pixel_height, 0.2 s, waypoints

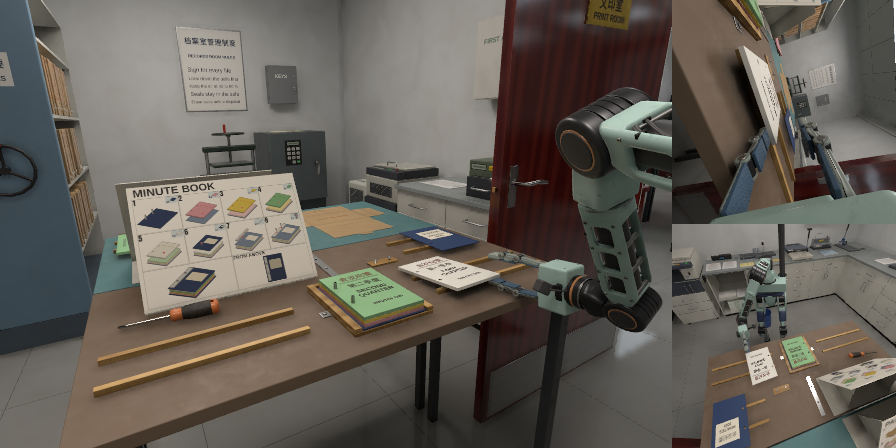R 379 361 853, -46 10 88, -5 -100 9, 50. Base. Camera 411, -1 27 96, 100 3 0

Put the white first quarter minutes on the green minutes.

R494267050500500500499 B500500500
